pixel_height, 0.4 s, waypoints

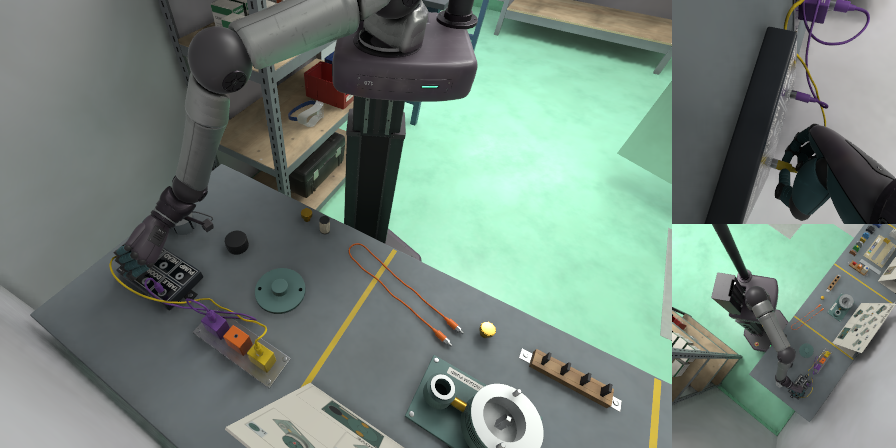R -483 705 459, -86 46 -21, 22 -5 -98, 0, tips 15 36 106, 19 57 108, 6 45 63, -10 44 56, -22 42 51. Base. Camera 752, 0 77 64, 100 0 0

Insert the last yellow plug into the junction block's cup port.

R120265048502500499500t505523485i505478484m500500499r500500499l501500501 B500500500
